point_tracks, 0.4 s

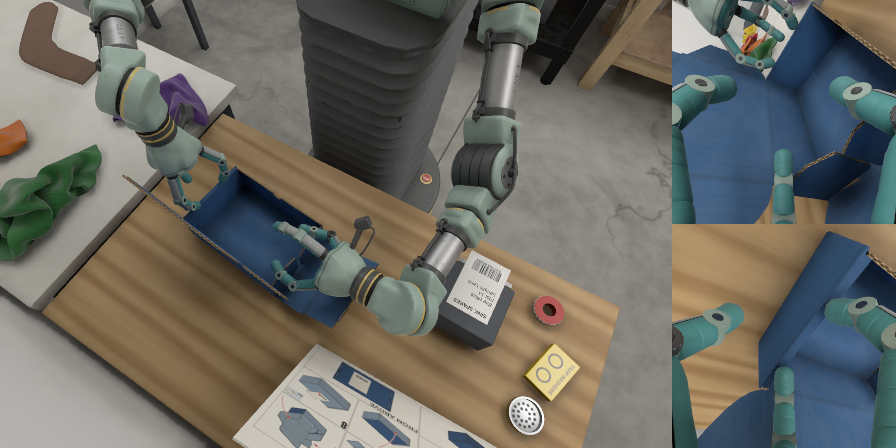R -270 -74 748, 13 49 86, 80 46 -38, 68, tips 0 -43 147, 40 20 146, -34 20 146. L -85 31 671, -82 -42 39, 56 -42 72, 79, tips 0 47 146, 42 -24 147, -42 -25 146. Base. Camera 731, -1 -43 -90
0: (169.0, 145.3, 0.644)
1: (185.2, 176.5, 0.765)
2: (214.5, 195.4, 0.731)
3: (0.000, -0.043, 0.147)
4: (0.040, 0.020, 0.146)
5: (-0.034, 0.020, 0.146)
10: (343.1, 272.1, 0.624)
11: (304.8, 228.6, 0.706)
12: (268.7, 253.6, 0.635)
13: (0.000, 0.047, 0.146)
14: (0.042, -0.024, 0.147)
15: (-0.042, -0.025, 0.146)
base: (0.000, 0.000, 0.000)

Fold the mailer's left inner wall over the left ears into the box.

0: (175.7, 153.3, 0.666)
1: (188.4, 180.6, 0.787)
2: (218.6, 200.8, 0.754)
4: (0.035, 0.023, 0.149)
5: (-0.041, 0.022, 0.149)
10: (349.2, 272.2, 0.569)
11: (312.8, 230.3, 0.663)
12: (274.6, 243.2, 0.596)
13: (0.000, 0.046, 0.146)
14: (0.040, -0.023, 0.146)
15: (-0.040, -0.023, 0.146)
